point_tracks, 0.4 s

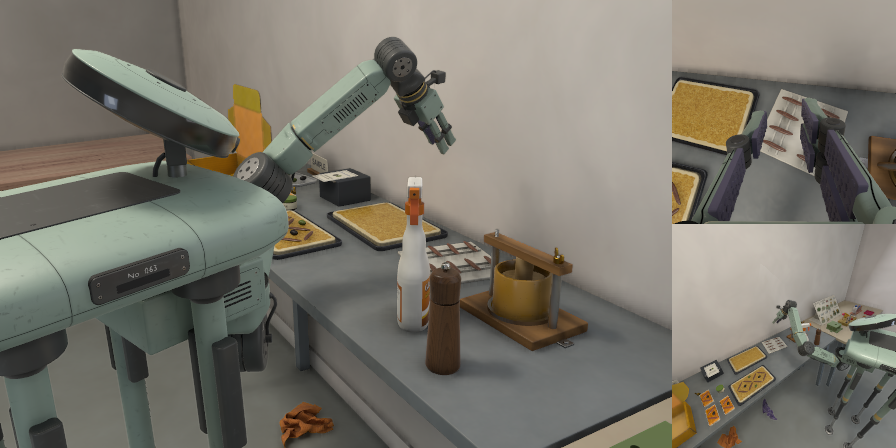R 230 -190 1438, 46 55 70, 62 37 -69, 33. Base. Camera 621, -3 -94 -33
0: (417.8, 101.7, 1.354)
1: (428.8, 134.9, 1.456)
2: (446.1, 141.5, 1.419)
base: (0.000, 0.000, 0.000)

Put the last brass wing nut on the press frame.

0: (417.9, 101.6, 1.353)
1: (428.9, 134.9, 1.456)
2: (446.2, 141.4, 1.419)
base: (0.036, 0.078, 0.001)
